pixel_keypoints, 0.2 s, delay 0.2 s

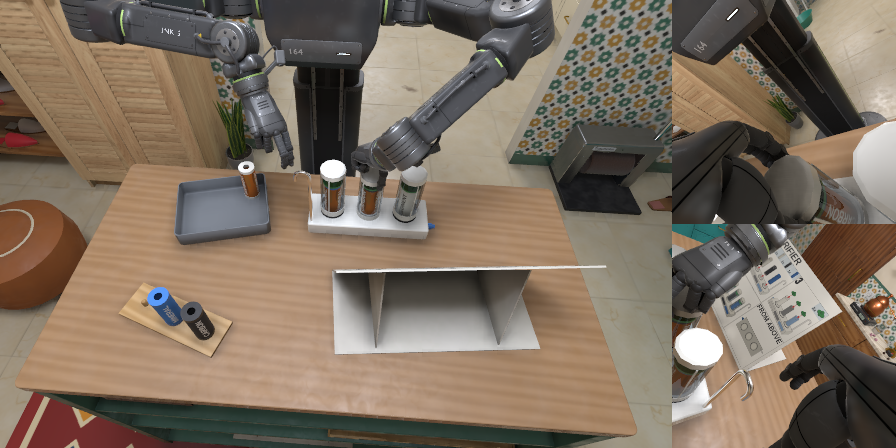R -117 -149 763, -2 59 81, 52 70 -50, 74, tips 13 -4 105, 20 82 106, 5 83 105, -8 33 56, -18 32 50. L 80 -105 840, -1 59 81, 44 73 -52, 50, tips 12 -7 104, 21 -69 105, 5 -69 105, -8 -34 54, -18 -33 48. Base. Camera 775, 2 -59 -80

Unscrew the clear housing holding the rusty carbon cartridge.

R434311500t500500500i500500500m500500501r500500500l500500500 L540363500546432514525421486t507455486i498523495m499523493r500500496l501500498 B500500500
